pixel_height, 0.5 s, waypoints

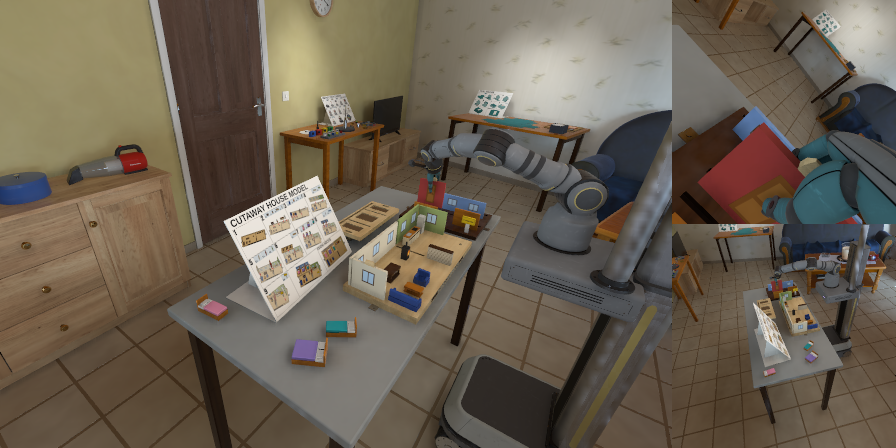R 413 511 1326, 0 100 0, 59 0 81, 4, tips 13 32 104, 20 49 105, 5 49 105. Base. Camera 637, 1 46 89, 100 -2 0

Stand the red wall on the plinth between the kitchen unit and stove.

R432177178500494500496t501512496i499495498m500495498 B500500500
